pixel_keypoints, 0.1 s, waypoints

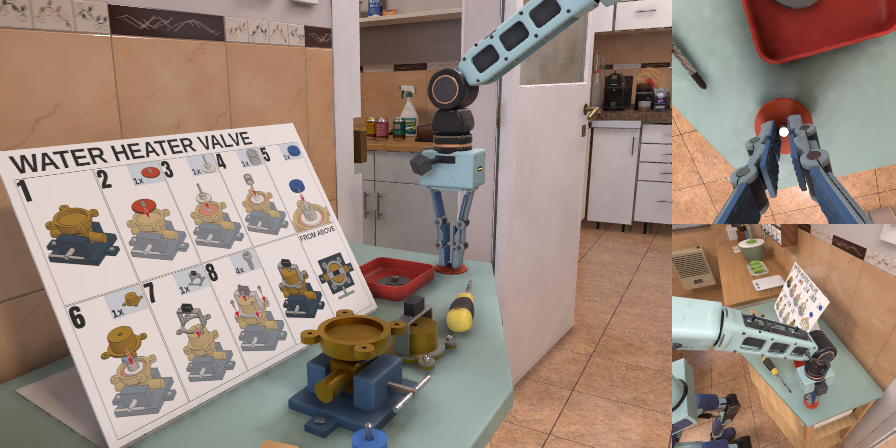R 200 53 1007, 3 97 23, -83 -10 55, 11. Base. Camera 1157, -3 -97 -23

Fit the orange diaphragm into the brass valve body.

R614428494620533495606530493 B500500500
